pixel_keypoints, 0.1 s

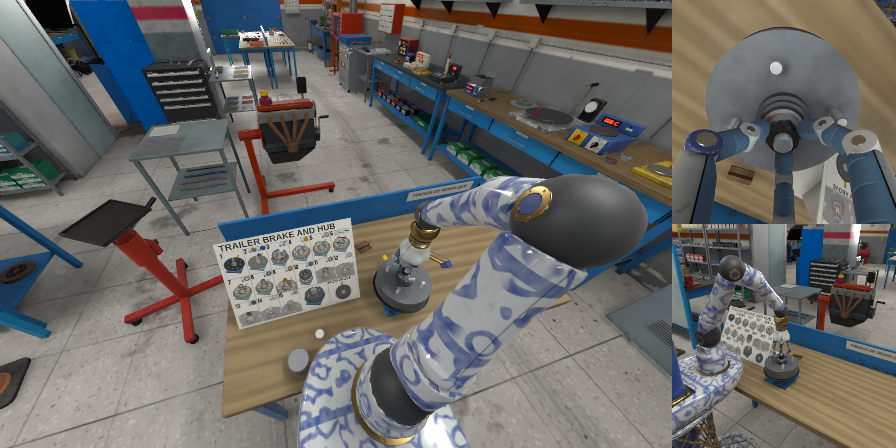R 232 153 738, -1 69 72, -92 28 -28, 27, tips 0 -23 147, 20 11 147, -16 9 147. Base. Head -15 46. Camera 1616, 0 -70 -72

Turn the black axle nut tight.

R579534501574568490564567510t500512496i488494495m510494494 B500500500
